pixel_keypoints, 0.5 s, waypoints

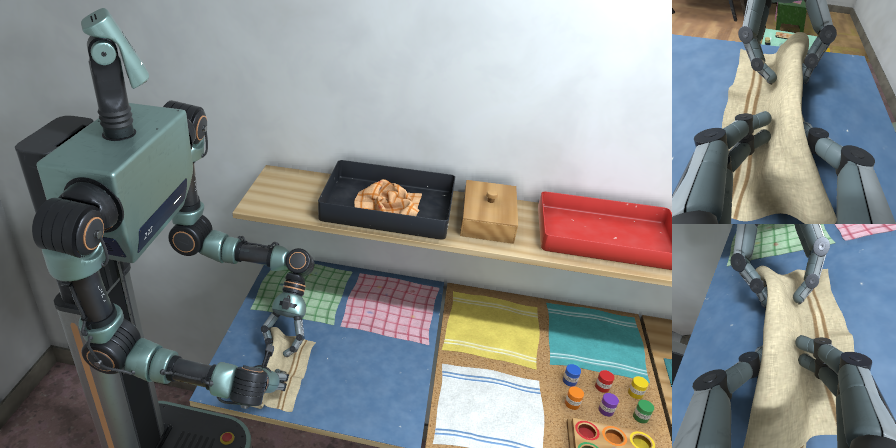R -171 378 1502, 6 14 99, 96 26 -10, 29, tips 0 -24 146, 12 21 146, -12 24 147. L -149 328 1571, -22 96 -19, -97 -20 15, 28, tips 0 23 146, 12 -22 146, -12 -22 147. Base. Camera 1975, 2 -82 -56

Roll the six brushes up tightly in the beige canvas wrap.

R423731501424719500439726501t500502499i500501500m500498499 L457620500434681500454690500t500503500i500496501m500497500 B500500500
